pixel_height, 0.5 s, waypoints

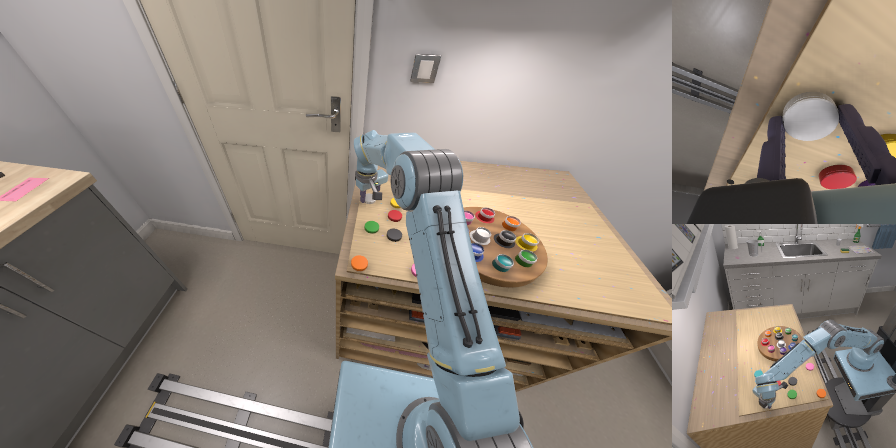R 98 557 647, 1 100 0, 87 -1 49, 46. Base. Camera 583, 0 73 69, 100 0 0

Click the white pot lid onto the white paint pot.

R367195043500500500491 B500500500
